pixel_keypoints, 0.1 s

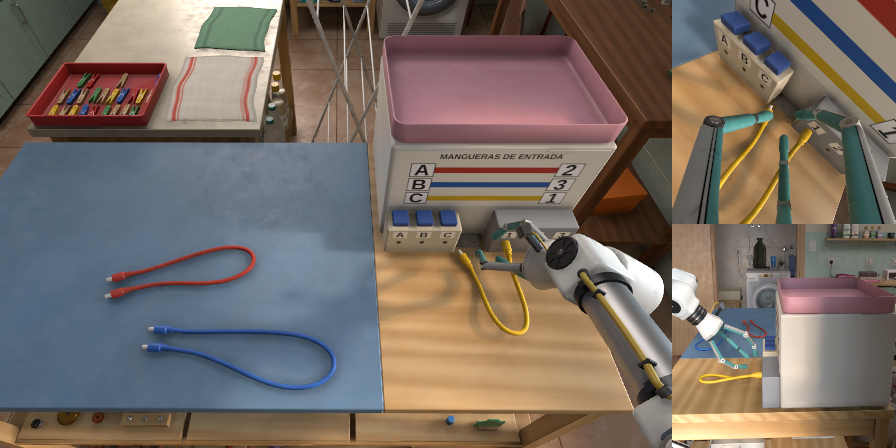R 316 53 830, -20 -10 97, 96 -23 18, 40, tips 0 -26 200, 23 13 200, -23 13 200. Camera 771, 0 -61 -79

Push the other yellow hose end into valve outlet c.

R684554516629548508655532514i500500500m500500500
